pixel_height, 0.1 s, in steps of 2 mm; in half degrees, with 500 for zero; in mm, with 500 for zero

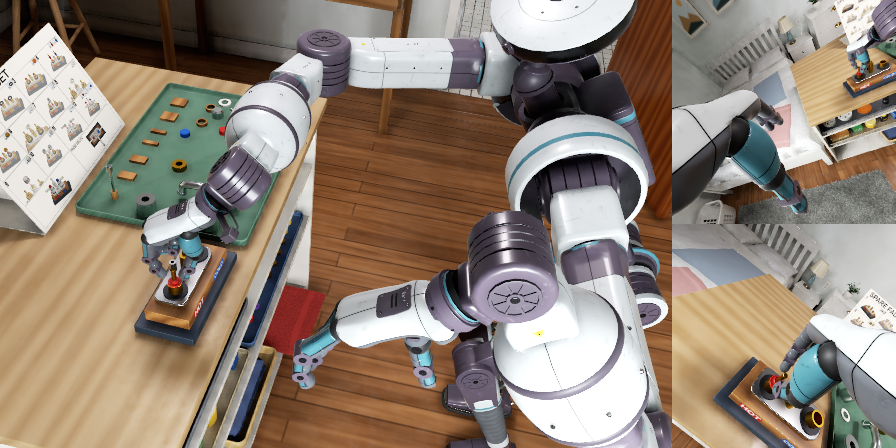R -242 964 880, -6 100 0, -100 -6 3, 9, tips 22 37 153, 24 78 155, 9 55 81. L 83 698 488, -1 100 0, 100 1 -6, 119, tips 21 14 152, 30 -130 154, 6 -130 154. Camera 1927, 4 68 73, 100 -6 0

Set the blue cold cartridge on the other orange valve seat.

R171269481500500500502t499499500i500503500m500499505 L367370614500500500500
